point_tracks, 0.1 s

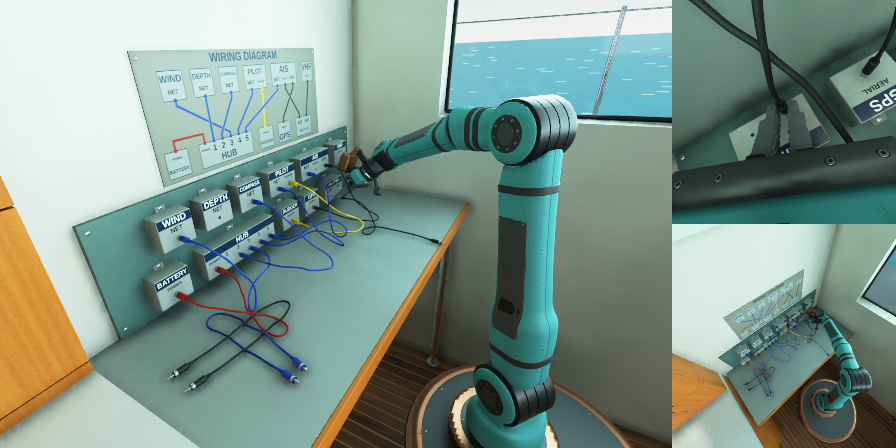R 18 -105 1269, -69 55 46, -49 10 -86, 11. Camera 531, -4 -90 -44
0: (364.1, 173.7, 1.214)
1: (341.9, 193.9, 1.282)
2: (337.9, 194.1, 1.256)

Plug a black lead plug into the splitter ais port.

0: (363.3, 173.7, 1.215)
1: (340.5, 193.9, 1.278)
2: (337.8, 194.0, 1.261)
